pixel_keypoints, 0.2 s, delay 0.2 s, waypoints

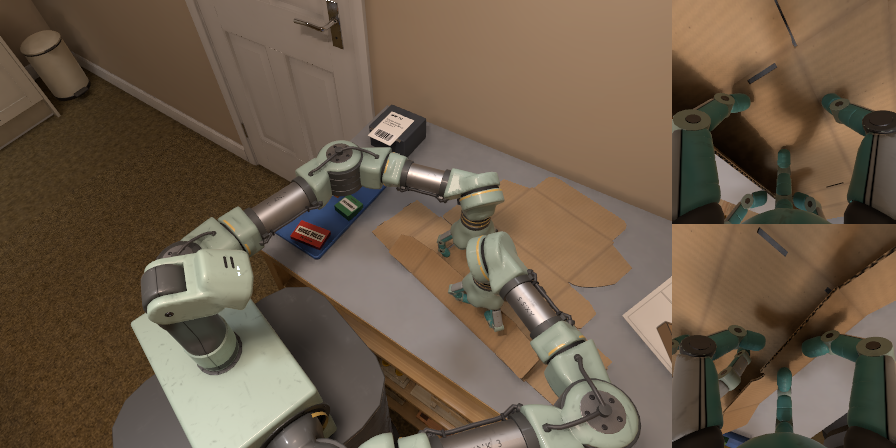R 315 169 1012, 21 47 86, -71 67 -20, 43, tips 0 -31 133, 22 16 128, -26 16 132. L 306 82 1102, 13 60 79, 80 -53 28, 90, tips 0 55 146, 45 -24 145, -46 -27 145. Base. Camera 978, -14 -60 -79

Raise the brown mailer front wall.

R652588509659601509638636508t500500499i515494512m500499500 L635513518645541516613576517t500496500i498499501m501501501 B500500500
